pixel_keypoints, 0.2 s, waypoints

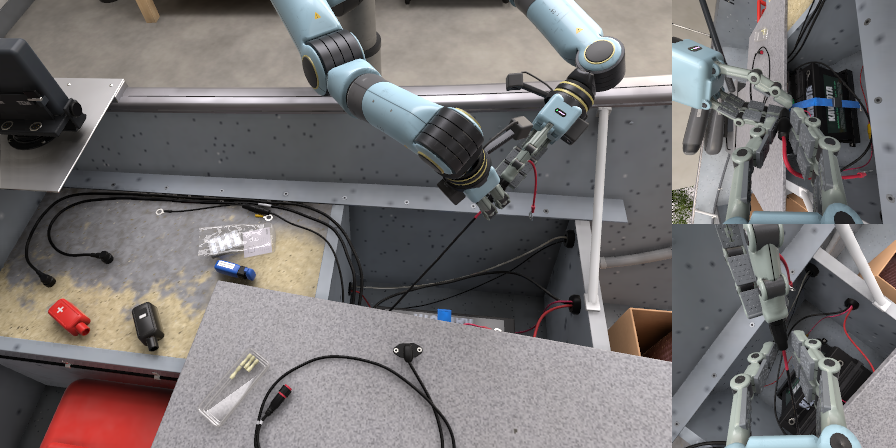R 255 -38 798, 48 29 82, 50 68 -54, 19. L 286 -79 796, -62 78 11, 24 5 97, 14. Camera 792, -11 -55 -83

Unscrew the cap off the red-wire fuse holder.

R633425506644455503658475507 L718341499670428491671426508
